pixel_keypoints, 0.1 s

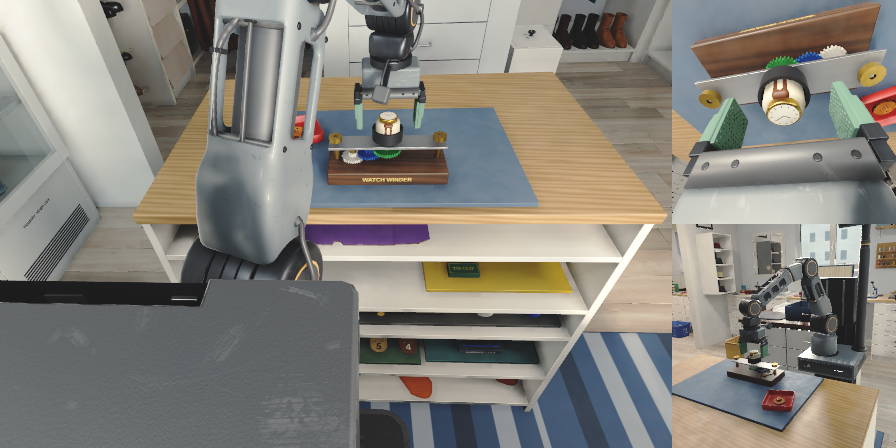R 96 -195 756, 5 73 69, -100 0 7, 94. Base. Camera 503, -5 -73 -68

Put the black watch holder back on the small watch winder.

R555204450584310455520313455 B500500500
